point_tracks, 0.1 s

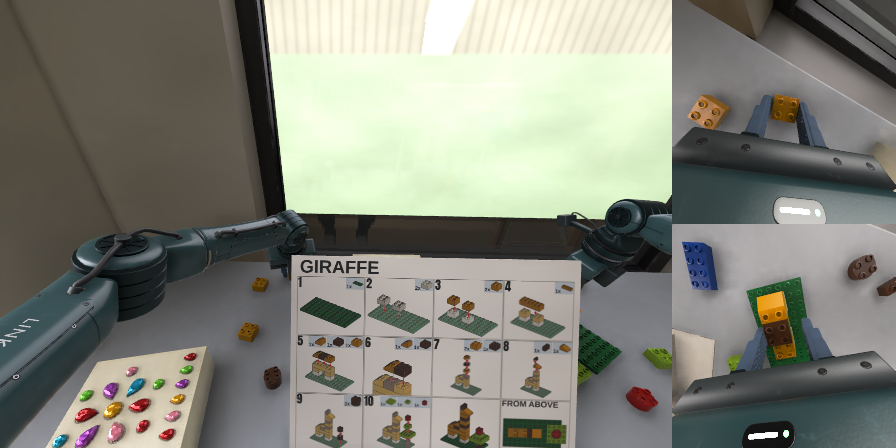R 486 145 594, -8 74 67, 89 -25 39, 47. L -116 128 745, -10 58 81, 97 -12 20, 35. Base. Camera 1255, 0 -86 -52
0: (598.5, 252.8, 0.514)
1: (549.5, 295.1, 0.581)
2: (567.1, 284.4, 0.607)
10: (291.0, 247.9, 0.648)
11: (302.5, 268.5, 0.751)
12: (282.4, 271.6, 0.739)
base: (0.000, 0.000, 0.000)

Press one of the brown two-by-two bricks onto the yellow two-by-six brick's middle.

0: (598.0, 253.1, 0.515)
1: (548.5, 295.8, 0.580)
2: (567.2, 284.5, 0.608)
10: (291.1, 247.9, 0.648)
11: (296.2, 269.5, 0.747)
12: (288.9, 270.6, 0.743)
